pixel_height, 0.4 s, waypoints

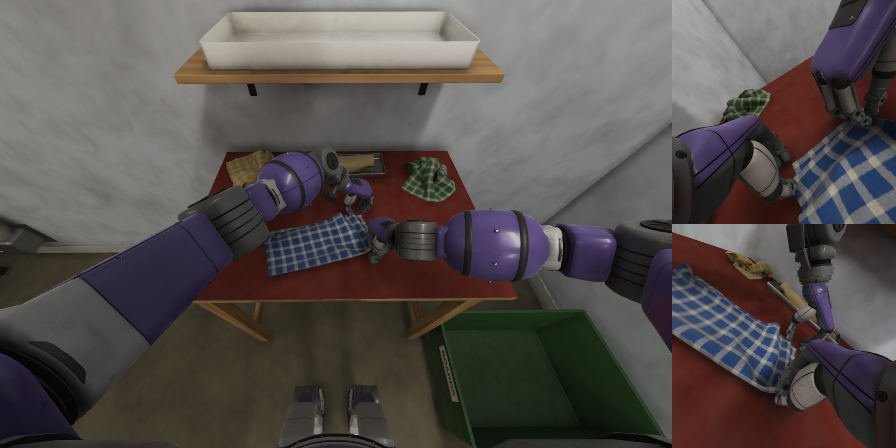R 109 550 316, 0 100 0, -26 -1 96, 0, tips 15 41 125, 22 56 125, 4 56 127, -13 48 122. L 69 553 451, 0 100 0, -97 0 -26, 25, tips 15 -27 124, 21 -66 125, 4 -66 125, -13 -67 122. Base. Head 0 54. Camera 569, 0 81 58, 100 0 0

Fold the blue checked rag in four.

R374247015499500500500t502523490i499487495m501490496r500500500 L356210025500500500506t500503500i500497500m500497500r500497500 B500500500 E500500
